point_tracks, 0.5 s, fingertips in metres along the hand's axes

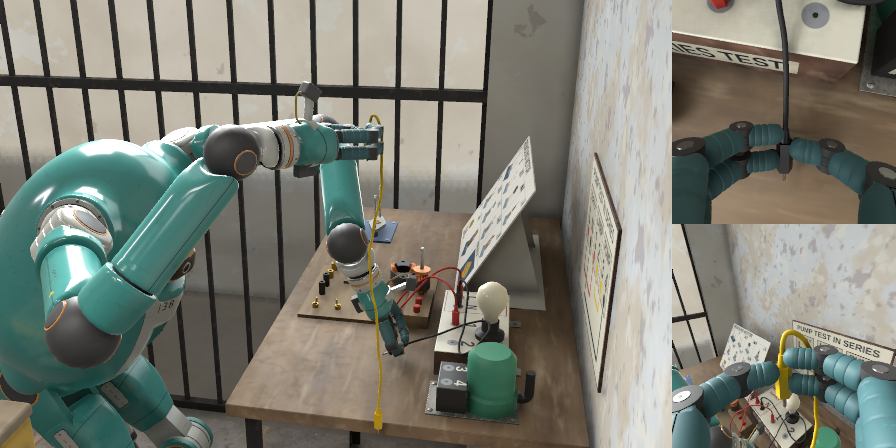R 50 -130 1139, 78 -17 60, 63 27 -73, 4, tips 0 -12 130, 12 8 131, -12 10 131. L 122 230 1463, 43 84 34, -7 41 -91, 5, tips 0 13 130, 12 -8 131, -12 -11 131. Base. Camera 778, -1 -93 -37
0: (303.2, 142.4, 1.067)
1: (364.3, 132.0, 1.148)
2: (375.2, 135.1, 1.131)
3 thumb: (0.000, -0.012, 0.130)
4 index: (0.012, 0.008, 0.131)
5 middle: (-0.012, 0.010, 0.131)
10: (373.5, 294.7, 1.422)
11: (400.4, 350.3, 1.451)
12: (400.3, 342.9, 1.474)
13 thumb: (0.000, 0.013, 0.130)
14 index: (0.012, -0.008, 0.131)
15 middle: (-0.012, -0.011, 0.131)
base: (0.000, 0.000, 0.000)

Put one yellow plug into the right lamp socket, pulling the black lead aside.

0: (303.2, 142.4, 1.067)
1: (365.3, 132.2, 1.147)
2: (374.4, 134.8, 1.132)
3 thumb: (0.000, 0.003, 0.120)
4 index: (0.012, -0.004, 0.123)
5 middle: (-0.012, -0.004, 0.123)
10: (372.8, 293.3, 1.421)
11: (399.7, 348.3, 1.453)
12: (399.6, 342.4, 1.471)
13 thumb: (0.000, 0.005, 0.125)
14 index: (0.012, -0.003, 0.127)
15 middle: (-0.012, -0.002, 0.127)
